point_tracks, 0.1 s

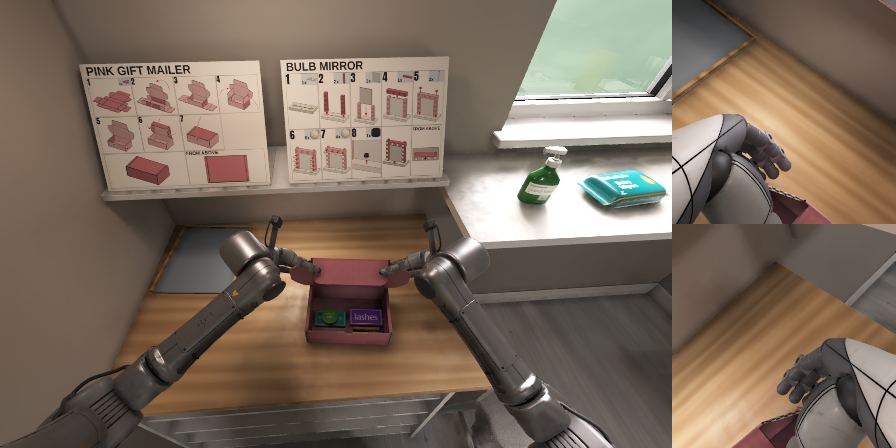R 148 117 776, -78 29 56, 59 2 81, 65, tips 12 9 134, 25 90 136, 6 91 136, -10 93 131. L -74 111 782, 79 32 51, 54 1 -84, 65, tips 12 -9 134, 25 -90 136, 7 -91 135, -10 -93 131. Base. Head 2 45. Camera 1574, 0 -71 -71
0: (434.7, 257.2, 0.709)
1: (383.5, 269.0, 0.741)
2: (397.5, 265.7, 0.810)
3: (0.012, 0.009, 0.134)
4: (0.025, 0.090, 0.136)
5: (0.006, 0.091, 0.136)
6: (-0.010, 0.093, 0.131)
10: (266.2, 252.2, 0.720)
11: (315.1, 266.6, 0.746)
12: (300.3, 262.5, 0.818)
13: (0.012, -0.009, 0.134)
14: (0.025, -0.090, 0.136)
15: (0.007, -0.091, 0.135)
16: (-0.010, -0.093, 0.131)
base: (0.000, 0.000, 0.000)
head: (0.040, 0.780)

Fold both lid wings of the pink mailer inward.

0: (436.3, 267.1, 0.721)
1: (384.1, 269.6, 0.744)
2: (395.0, 273.0, 0.813)
3: (0.012, 0.012, 0.134)
5: (0.006, 0.090, 0.135)
6: (-0.011, 0.091, 0.131)
10: (264.3, 261.9, 0.732)
11: (314.7, 267.3, 0.749)
12: (302.4, 270.0, 0.820)
13: (0.012, -0.012, 0.135)
16: (-0.011, -0.091, 0.132)
